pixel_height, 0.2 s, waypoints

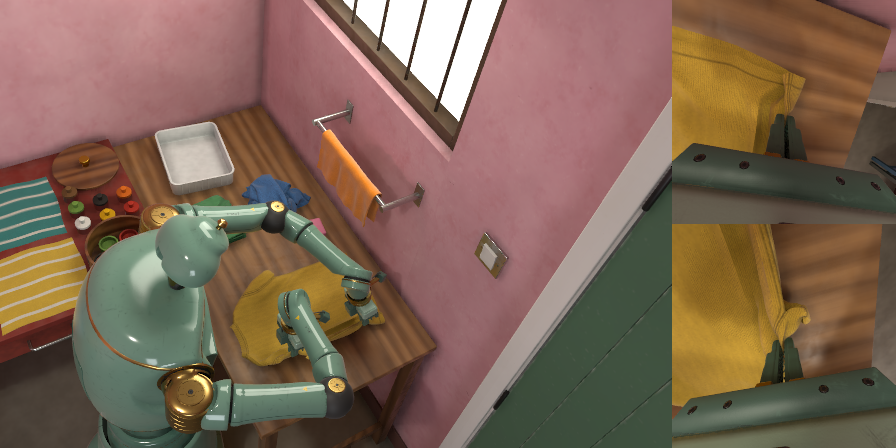R 71 1624 863, 5 100 -8, 48 -10 -87, 4. L 276 1629 978, 25 97 -2, 47 -14 -87, 2. Base. Camera 1672, 9 77 63, 99 -12 0

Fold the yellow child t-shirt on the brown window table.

R291344061499500499496 L362314054489500494498 B500500499
